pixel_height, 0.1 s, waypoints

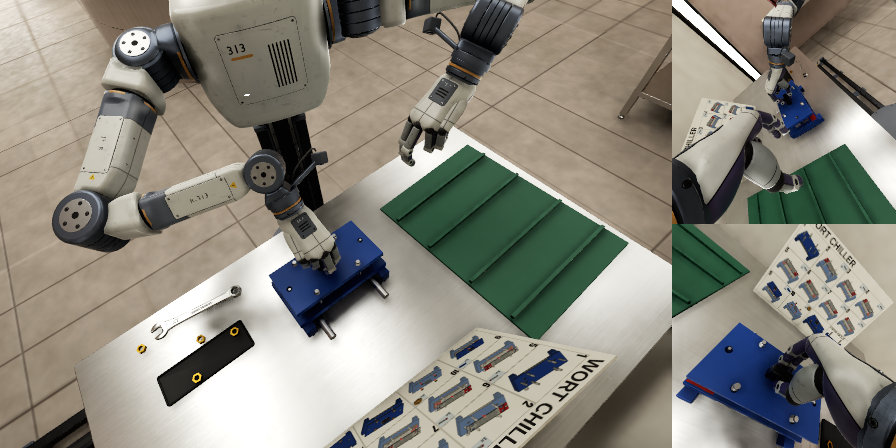R -90 634 358, 3 100 -1, 61 -2 -79, 11, tips 15 34 124, 24 60 125, 5 59 125, -10 43 56, -22 41 51. L 120 493 516, 0 100 0, 78 0 63, 70, tips 15 -5 125, 24 -89 125, 6 -89 125, -10 -40 66, -22 -40 59. Base. Camera 745, -9 82 57, 99 10 0

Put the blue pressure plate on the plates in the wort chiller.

R323258111500500500489t501522491i498489495m500487493r500500500l500500500 L423145253500500499501t500500500i500500500m500499500l500500500 B500500500
